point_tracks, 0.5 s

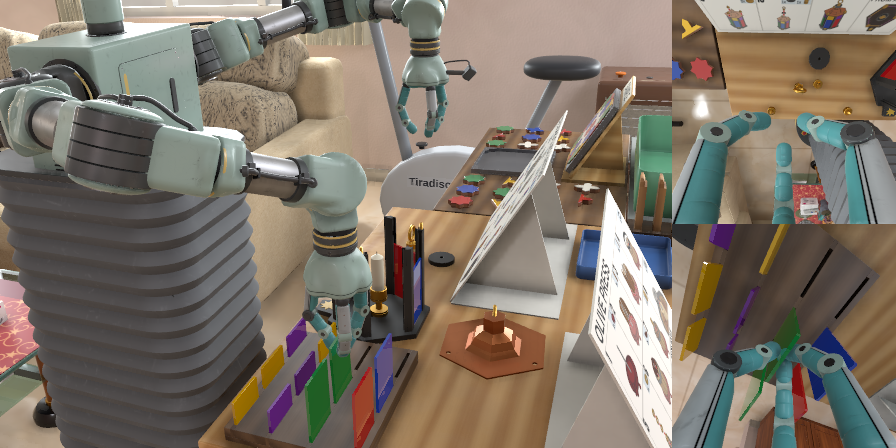R 7 169 982, 5 92 40, 93 10 -36, 6, tips 0 -13 147, 6 4 147, -11 7 146. L 185 -201 1427, 5 92 40, 15 39 -91, 33, tips 0 24 146, 21 -12 147, -21 -12 147. Base. Camera 1412, -6 -92 -40
0: (335.9, 266.0, 0.934)
1: (331.7, 339.5, 0.986)
2: (348.7, 342.6, 0.977)
3: (0.000, -0.013, 0.147)
4: (0.006, 0.004, 0.147)
5: (-0.011, 0.007, 0.146)
10: (424.1, 68.2, 1.380)
11: (427.8, 129.7, 1.403)
12: (420.9, 123.1, 1.452)
13: (0.000, 0.024, 0.146)
14: (0.021, -0.012, 0.147)
15: (-0.021, -0.012, 0.147)
base: (0.000, 0.000, 0.000)

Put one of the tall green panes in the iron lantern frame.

0: (337.6, 175.5, 0.904)
1: (328.9, 254.7, 0.961)
2: (355.7, 260.1, 0.941)
3: (0.000, 0.013, 0.131)
4: (-0.022, -0.012, 0.122)
5: (0.018, -0.010, 0.124)
10: (423.9, 68.1, 1.380)
11: (427.6, 129.6, 1.403)
12: (420.6, 123.0, 1.452)
15: (-0.022, -0.013, 0.147)
